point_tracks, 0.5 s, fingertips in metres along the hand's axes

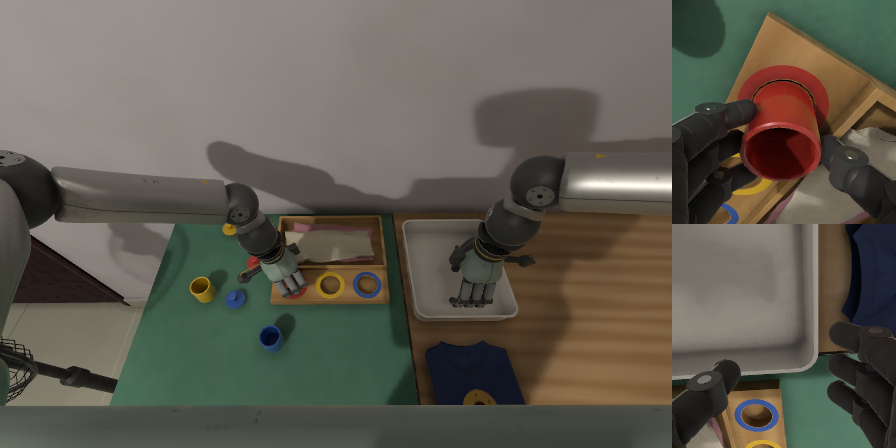R 275 130 673, -1 57 82, 1 82 -57, 59, tips 0 -39 145, 23 38 147, 0 38 146, -23 37 146. L -116 136 788, 16 50 85, -44 -73 52, 46, tips 0 31 145, 23 -26 146, 0 -33 147, -23 -24 145. Base. Camera 798, 0 -58 -82
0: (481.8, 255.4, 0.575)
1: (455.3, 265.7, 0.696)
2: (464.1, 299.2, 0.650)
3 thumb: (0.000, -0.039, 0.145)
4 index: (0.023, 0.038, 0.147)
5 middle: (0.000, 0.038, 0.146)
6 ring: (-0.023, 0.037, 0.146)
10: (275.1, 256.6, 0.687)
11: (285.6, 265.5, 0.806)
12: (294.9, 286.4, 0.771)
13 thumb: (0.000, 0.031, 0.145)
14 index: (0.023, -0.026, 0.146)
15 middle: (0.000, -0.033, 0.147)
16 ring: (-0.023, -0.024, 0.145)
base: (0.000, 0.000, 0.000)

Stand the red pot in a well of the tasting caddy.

0: (481.8, 255.4, 0.575)
1: (455.4, 265.7, 0.696)
2: (464.2, 299.2, 0.650)
6 ring: (-0.023, 0.038, 0.146)
10: (276.4, 260.7, 0.702)
11: (287.6, 270.9, 0.817)
12: (294.6, 287.1, 0.790)
13 thumb: (0.000, 0.019, 0.142)
14 index: (0.023, -0.022, 0.145)
15 middle: (0.000, -0.019, 0.144)
16 ring: (-0.023, -0.022, 0.145)
